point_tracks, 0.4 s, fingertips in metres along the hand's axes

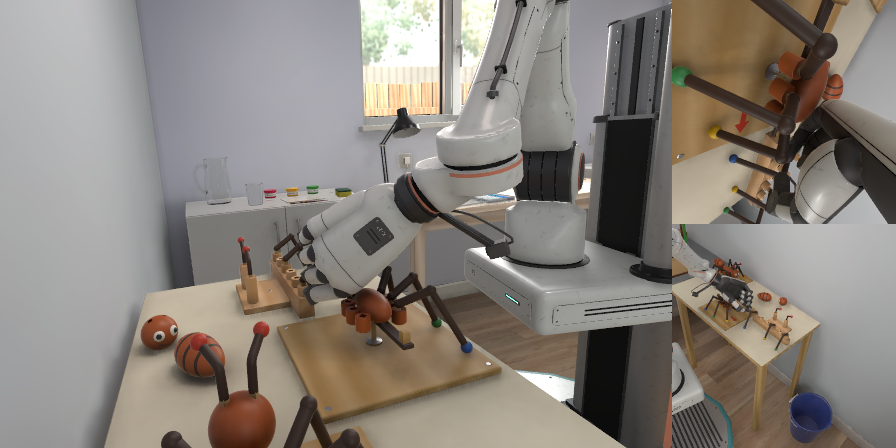R -6 68 643, -32 18 93, -72 60 -36, 6, tips 25 47 154, 25 87 157, 9 62 105, -14 57 94, -30 55 85. Base. Camera 992, -5 -98 -21
0: (359.8, 258.2, 0.531)
1: (337.4, 260.9, 0.647)
2: (325.4, 271.4, 0.638)
3 thumb: (0.025, 0.047, 0.154)
4 index: (0.025, 0.087, 0.157)
5 middle: (0.009, 0.062, 0.105)
6 ring: (-0.014, 0.057, 0.094)
7 little: (-0.030, 0.055, 0.085)
base: (0.000, 0.000, 0.000)

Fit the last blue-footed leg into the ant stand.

0: (359.1, 252.9, 0.529)
1: (336.8, 256.6, 0.645)
2: (324.9, 267.0, 0.636)
4 index: (0.025, 0.086, 0.156)
7 little: (-0.030, 0.055, 0.084)
